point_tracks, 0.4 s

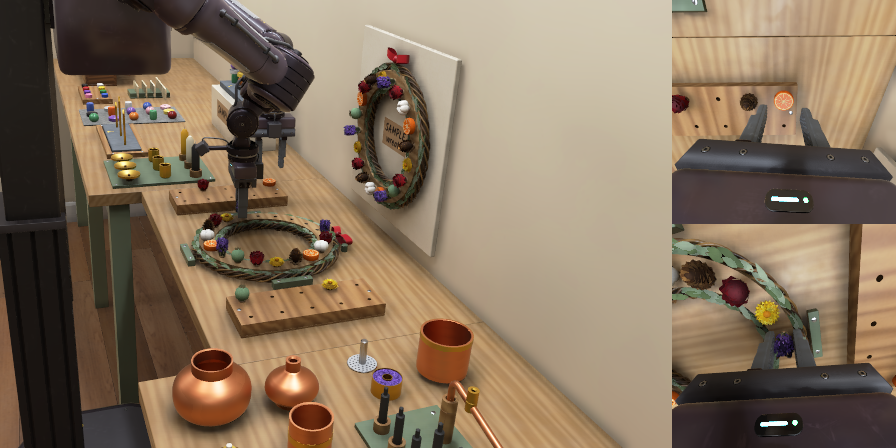R -212 -32 1596, -7 91 40, -26 -40 88, 24. L -164 -152 1771, -7 92 40, 95 -6 30, 44. Base. Camera 664, 7 -91 -40
0: (241.4, 157.9, 1.548)
1: (241.9, 212.5, 1.577)
2: (239.1, 205.1, 1.615)
10: (270.5, 114.8, 1.724)
11: (281.6, 161.4, 1.781)
12: (256.4, 162.3, 1.762)
base: (0.000, 0.000, 0.000)

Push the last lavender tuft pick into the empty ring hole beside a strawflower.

0: (241.5, 162.7, 1.553)
1: (241.2, 215.0, 1.592)
2: (239.9, 211.5, 1.609)
10: (270.6, 114.9, 1.724)
11: (281.7, 161.5, 1.781)
12: (256.5, 162.3, 1.762)
